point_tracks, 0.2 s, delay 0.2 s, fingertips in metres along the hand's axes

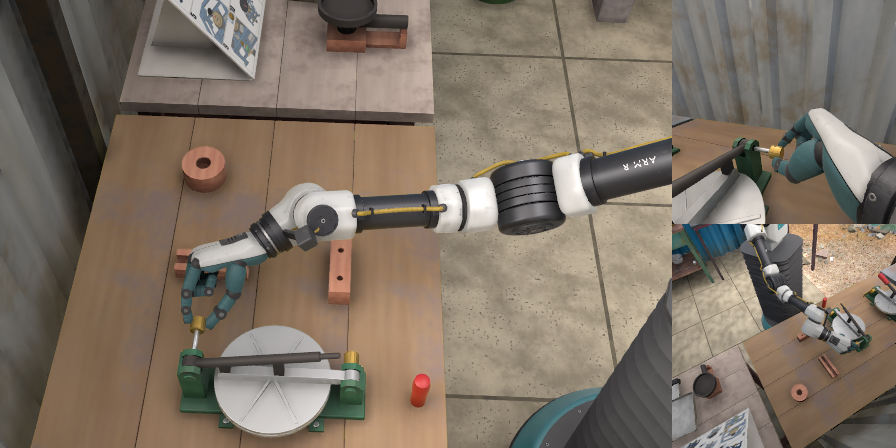R -197 133 1193, -34 93 12, -90 -29 -31, 9, tips 15 29 124, 16 60 125, 7 45 62, -10 43 55, -22 42 50. Base. Camera 1148, 1 -58 -82
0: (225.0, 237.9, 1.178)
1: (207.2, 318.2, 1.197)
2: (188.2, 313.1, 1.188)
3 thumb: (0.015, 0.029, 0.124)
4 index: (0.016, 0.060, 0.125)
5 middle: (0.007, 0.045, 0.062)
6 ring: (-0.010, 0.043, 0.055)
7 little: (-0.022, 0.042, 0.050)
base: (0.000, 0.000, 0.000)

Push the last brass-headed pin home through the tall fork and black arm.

0: (224.5, 241.9, 1.174)
1: (203.8, 321.7, 1.192)
2: (190.4, 318.1, 1.185)
3 thumb: (0.018, 0.047, 0.118)
4 index: (0.019, 0.043, 0.119)
6 ring: (-0.010, 0.044, 0.055)
